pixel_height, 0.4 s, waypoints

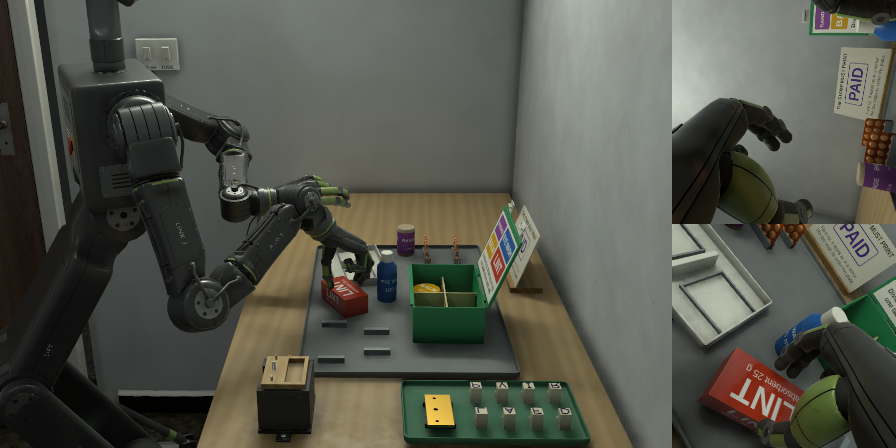R 7 714 1553, -1 100 -1, 89 1 45, 49, tips 15 14 124, 24 79 125, 7 79 125, -10 40 66, -22 39 60. L -17 613 1728, 70 39 60, -70 54 47, 58, tips 15 -10 124, 24 -83 125, 6 -83 125, -10 -40 66, -21 -39 60. Base. Camera 778, -1 35 94, 100 2 0

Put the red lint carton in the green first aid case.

R345282056502501501500t499501500i500500500m500501500r500499500l501500499 L332206165500500500500t500501500i500500500m500500500r500500500l500500499 B500500500
